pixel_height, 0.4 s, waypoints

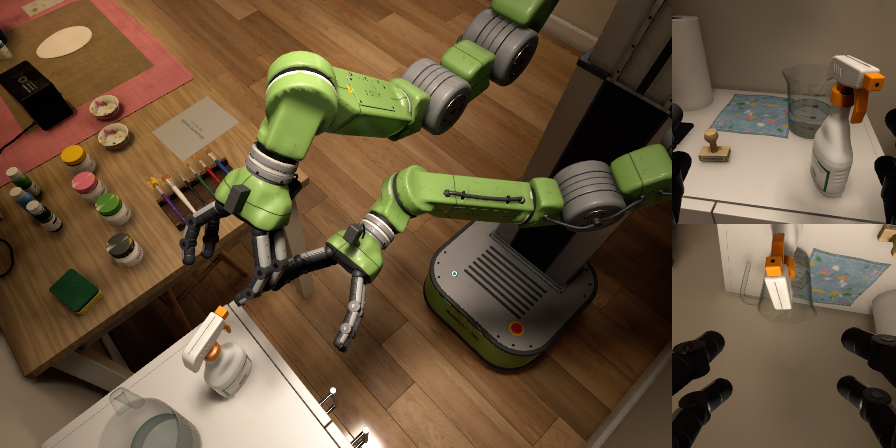R -173 548 261, -47 71 -53, 80 7 -60, 76, tips 18 -46 147, 18 46 147, -18 46 147, -18 -46 147. L -76 672 253, -67 17 -73, -74 0 68, 126, tips 18 74 147, 18 -74 147, -18 -74 147, -18 74 147. Camera 878, -4 86 52, 100 5 0

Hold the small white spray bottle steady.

R231283290500500500499t500500500i500500500m500500500r500500500 L309318165
